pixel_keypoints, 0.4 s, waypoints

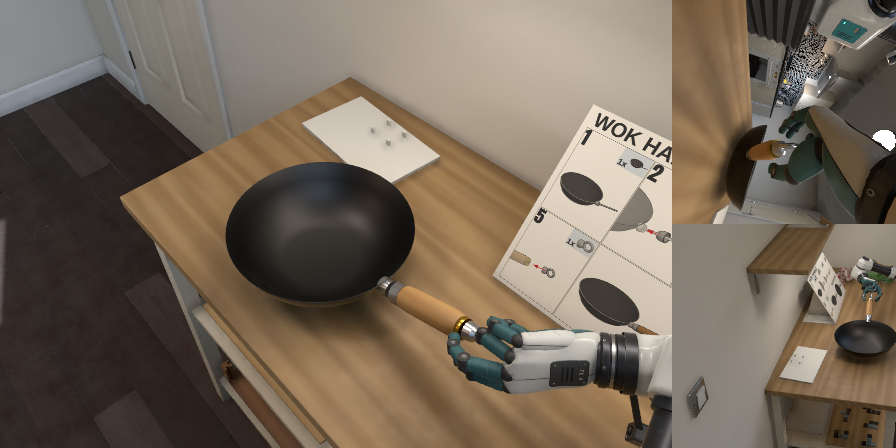R 176 139 688, -53 -31 78, -84 32 -44, 50, tips 15 14 124, 24 79 125, 6 79 125, -10 40 66, -21 39 59. Base. Camera 732, -3 -68 -74

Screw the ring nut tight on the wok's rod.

R720747500657644492621690507t500500500i500500500m500500500r500500499l500500500 B500500500
